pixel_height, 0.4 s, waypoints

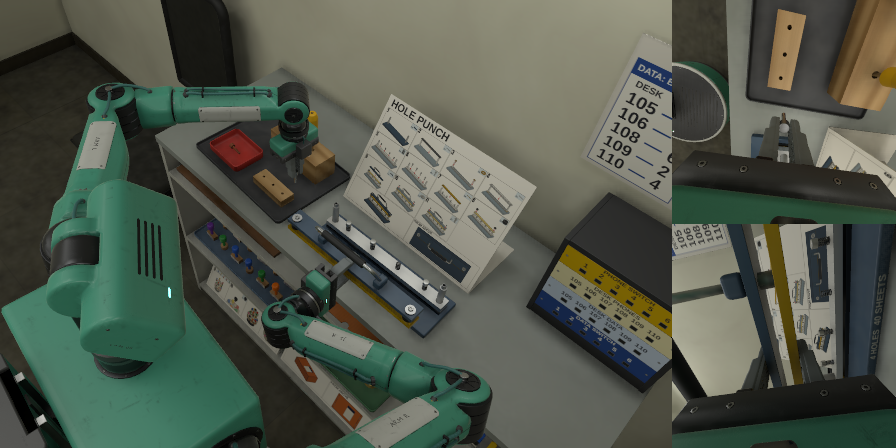R 70 1010 710, 69 1 73, -1 100 0, 33. L -65 1014 990, 0 100 0, 74 0 67, 12. Base. Camera 1151, 3 78 63, 100 -3 0

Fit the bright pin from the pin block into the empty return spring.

R351263143500500500467 L334183172500498500488 B500500500
